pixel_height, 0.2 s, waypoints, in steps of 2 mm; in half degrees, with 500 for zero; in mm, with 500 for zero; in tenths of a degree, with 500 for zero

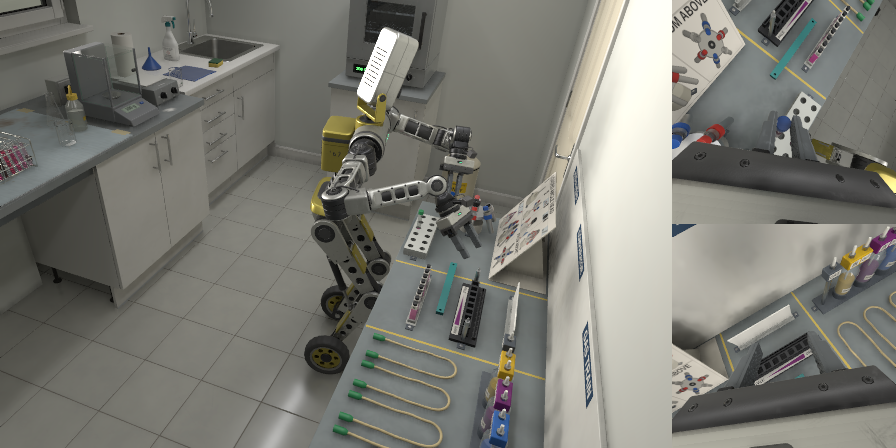R 437 836 1186, 54 71 -46, -65 0 -76, 64. L 473 885 1606, -10 84 -53, -99 -14 -3, 19. Base. Camera 1886, 3 55 84, 100 -6 0

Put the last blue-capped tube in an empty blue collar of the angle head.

R470248525 L464186504510489505496 B500500500
